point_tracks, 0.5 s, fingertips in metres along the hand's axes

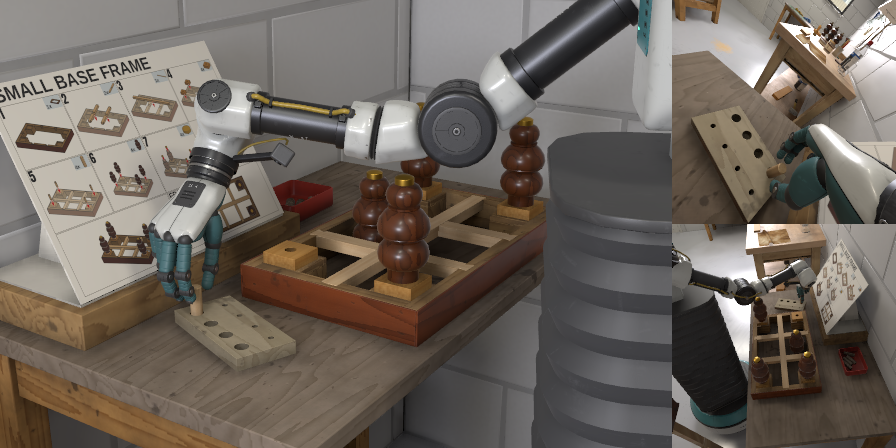R -183 81 1286, 1 94 33, -51 29 -81, 31, tips 15 24 124, 23 69 125, 6 70 125, -10 40 66, -21 40 59. Base. Camera 566, -1 -94 -34
0: (189.9, 198.1, 1.246)
1: (207.1, 278.6, 1.307)
2: (183.0, 291.9, 1.265)
3 thumb: (0.015, 0.024, 0.124)
4 index: (0.023, 0.069, 0.125)
5 middle: (0.006, 0.070, 0.125)
6 ring: (-0.010, 0.040, 0.066)
7 little: (-0.021, 0.040, 0.059)
base: (0.000, 0.000, 0.000)

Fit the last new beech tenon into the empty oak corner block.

0: (190.0, 201.4, 1.247)
1: (205.0, 282.8, 1.304)
2: (185.1, 293.9, 1.270)
3 thumb: (0.015, 0.029, 0.124)
4 index: (0.023, 0.066, 0.125)
5 middle: (0.006, 0.065, 0.125)
6 ring: (-0.010, 0.040, 0.065)
7 little: (-0.021, 0.039, 0.059)
